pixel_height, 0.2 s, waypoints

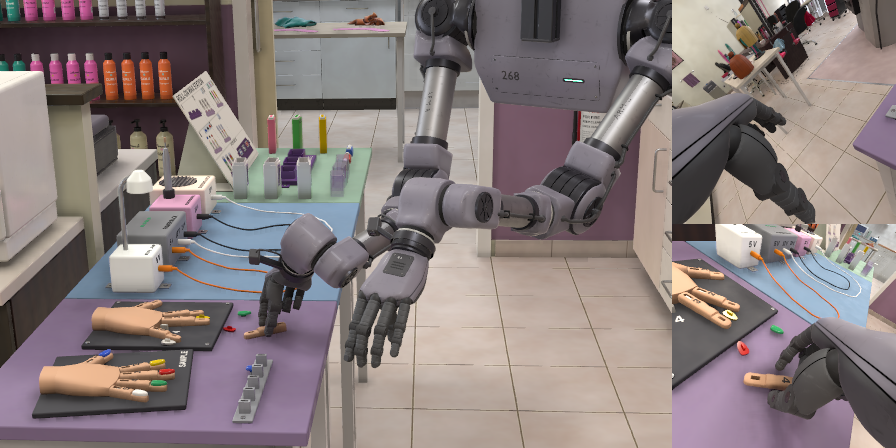R -141 720 1697, -26 96 -7, -15 3 99, 15, tips 15 25 125, 22 68 125, 5 44 74, -11 40 66, -27 38 60. L 41 600 1331, -11 99 -9, 48 14 87, 96, tips 15 12 123, 26 -105 124, 5 -106 125, -16 -106 122, -40 -102 103. Base. Camera 739, -1 30 95, 100 2 0

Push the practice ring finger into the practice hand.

R268325016500500500499t500500500i500500500m500500500r500500500l500500500 L374344138501500500500i500500500m500500500 B500500500
